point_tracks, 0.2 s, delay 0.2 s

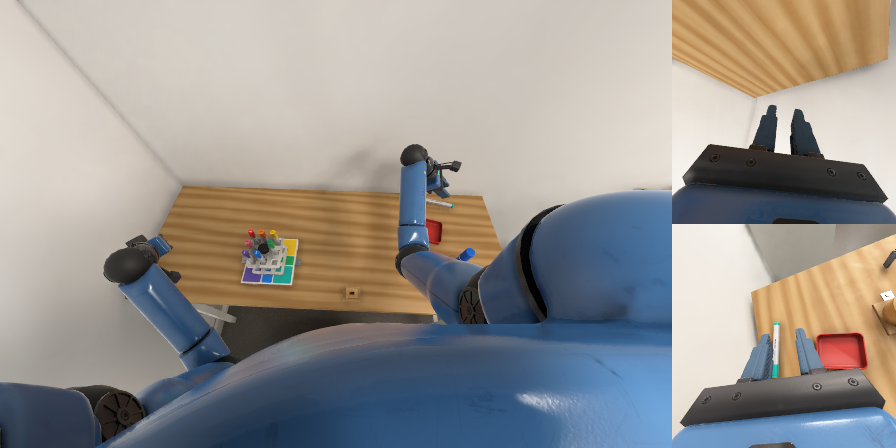R 395 -123 815, 71 36 60, -13 91 -39, 34. L -534 65 667, -45 -10 89, -76 56 -33, 23. Base. Camera 792, 0 -51 -86
0: (428.4, 172.9, 0.742)
1: (443.2, 182.9, 0.825)
2: (444.0, 195.5, 0.804)
10: (143.4, 253.6, 0.561)
11: (148.1, 249.1, 0.660)
12: (162.8, 240.7, 0.674)
base: (0.000, 0.000, 0.000)

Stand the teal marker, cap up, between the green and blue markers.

0: (417.1, 175.1, 0.790)
1: (431.6, 184.1, 0.874)
2: (432.6, 194.7, 0.856)
10: (143.3, 253.7, 0.560)
11: (148.1, 249.1, 0.659)
12: (162.9, 240.7, 0.674)
